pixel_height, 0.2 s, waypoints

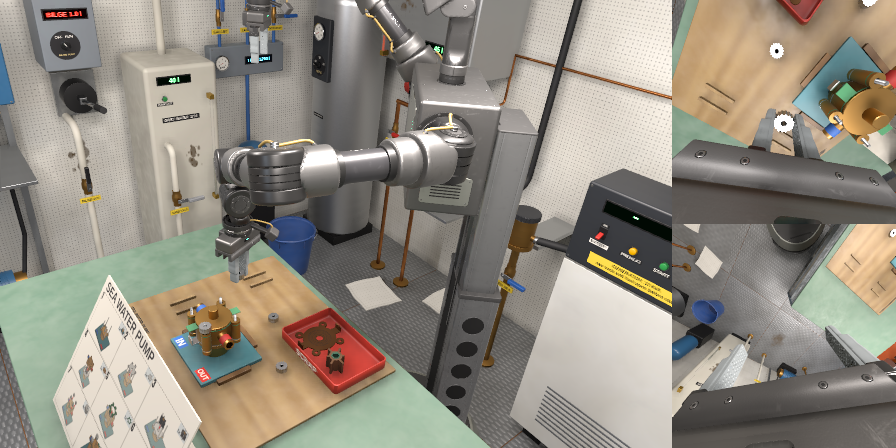R -197 366 1562, 0 100 0, -9 0 -100, 110. L -183 763 1033, 0 100 0, -47 0 -88, 24. Base. Camera 909, 3 51 86, 100 -7 0

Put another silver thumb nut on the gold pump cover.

R259053543500500500500 L226280159501441500476
